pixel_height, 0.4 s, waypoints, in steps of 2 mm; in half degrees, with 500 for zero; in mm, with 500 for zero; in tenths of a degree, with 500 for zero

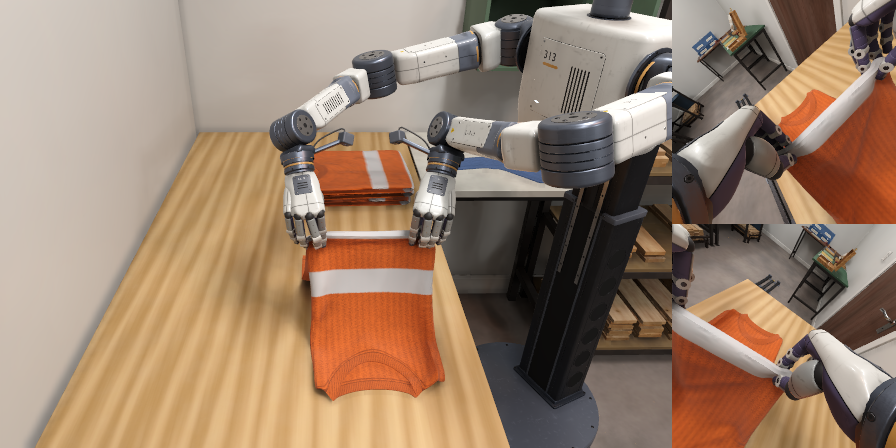R -29 580 878, 13 99 -2, 11 -3 -99, 2, tips 16 34 124, 22 50 125, 9 52 125, -13 48 122, -27 49 109. L 164 580 883, -14 99 -1, 23 4 97, 3, tips 16 -29 124, 21 -48 125, 3 -47 125, -12 -47 122, -28 -49 109. Base. Camera 1570, 0 52 85, 100 -1 0

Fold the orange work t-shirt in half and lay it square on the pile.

R318222515500500500498t505544476i496475486m497488493r500500500l500501500 L416222515500500500497t504457479i496523487m502511494r500501500l500500500 B500500500
